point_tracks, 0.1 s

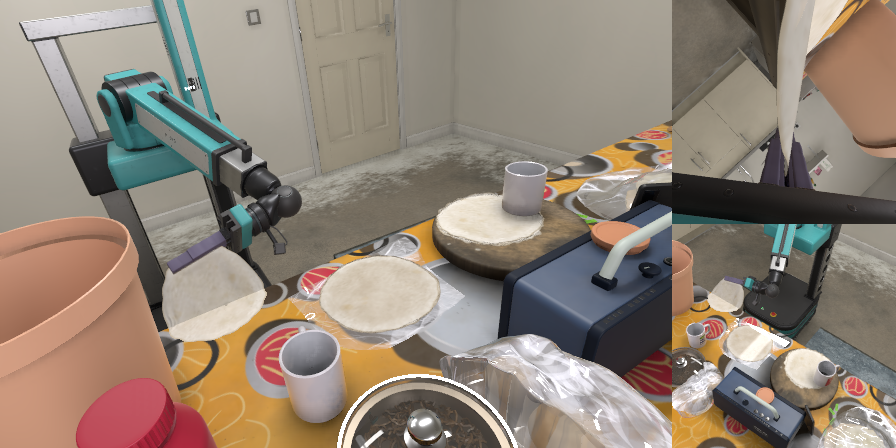R -318 84 787, -76 50 -41, 20 -42 -89, 2. Camera 1246, -12 -86 -50
0: (227.6, 234.2, 0.835)
1: (175.7, 267.0, 0.796)
2: (173.9, 263.5, 0.777)

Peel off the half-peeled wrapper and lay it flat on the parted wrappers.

0: (227.3, 231.3, 0.824)
1: (174.4, 264.1, 0.786)
2: (173.2, 261.5, 0.767)
